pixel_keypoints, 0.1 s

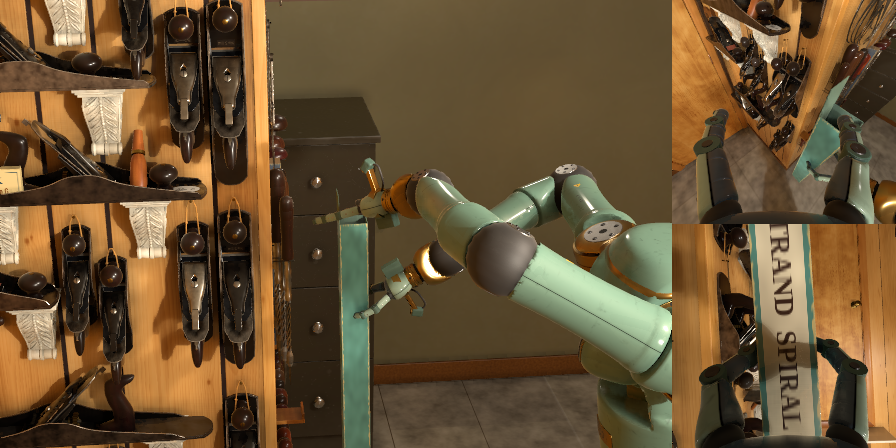R 34 137 1818, -86 50 10, 10 36 -93, 30, tips 0 -19 94, 0 22 95. L 6 -19 1663, -72 14 68, 63 -28 72, 83, tips 0 50 96, 0 -49 97. Camera 949, 0 -93 -36

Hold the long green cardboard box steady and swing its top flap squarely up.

R583569501518617497520631505t500535476i500454454 L563462501523466501481494501t500500500
